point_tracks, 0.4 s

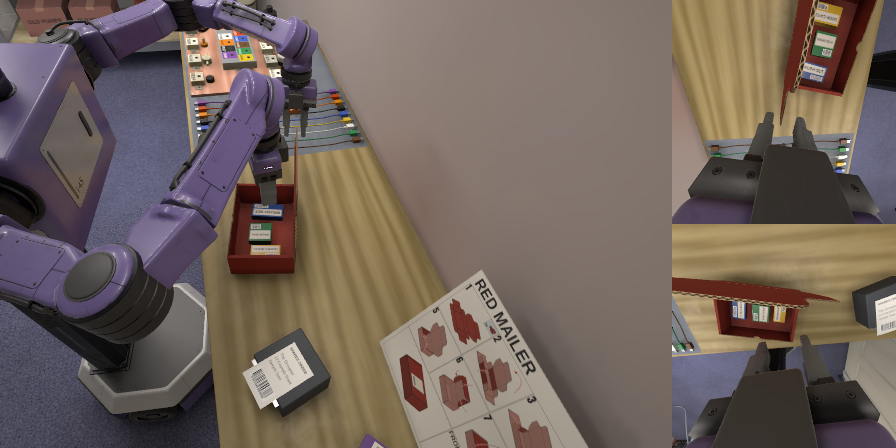R -141 -70 747, -8 59 80, 35 77 -53, 45. L -102 -233 930, -10 71 69, -99 -1 -12, 30. Base. Camera 832, 9 -61 -79
0: (259.6, 142.3, 0.651)
1: (260.2, 176.5, 0.764)
2: (268.6, 200.2, 0.730)
10: (295.1, 81.8, 0.847)
11: (283.8, 128.5, 0.927)
12: (304.0, 129.5, 0.933)
base: (0.000, 0.000, 0.000)

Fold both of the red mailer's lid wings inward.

0: (274.8, 158.9, 0.630)
1: (265.7, 192.7, 0.740)
2: (291.4, 209.8, 0.722)
10: (295.3, 82.0, 0.847)
11: (284.0, 128.7, 0.927)
12: (304.2, 129.6, 0.933)
